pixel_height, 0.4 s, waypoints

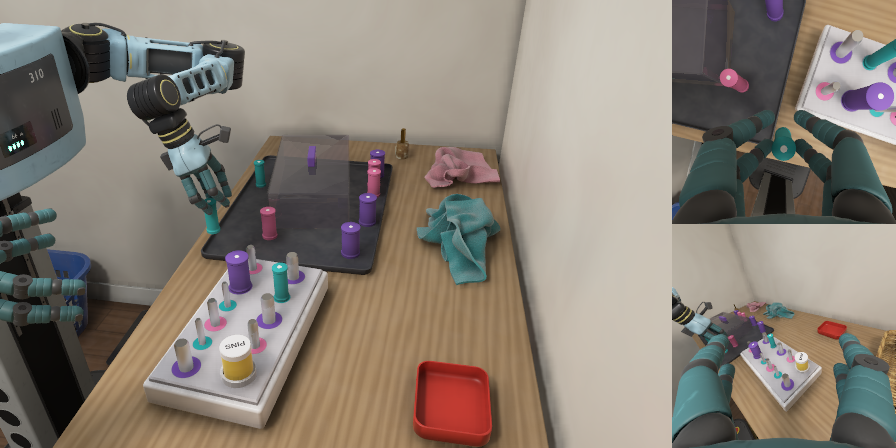R -317 359 495, 78 26 57, 54 17 -82, 112, tips 19 -66 131, 19 66 131, -19 66 131, -19 -66 131. L -235 519 921, 37 93 2, 5 0 -100, 19, tips 19 18 131, 19 -17 131, -19 -19 132, -19 19 132. Base. Camera 682, 0 53 85, 100 1 0

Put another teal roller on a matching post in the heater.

R055262323500498500500 L217204194500557499501t500500500i500500500m500507498r500494498 B500500500
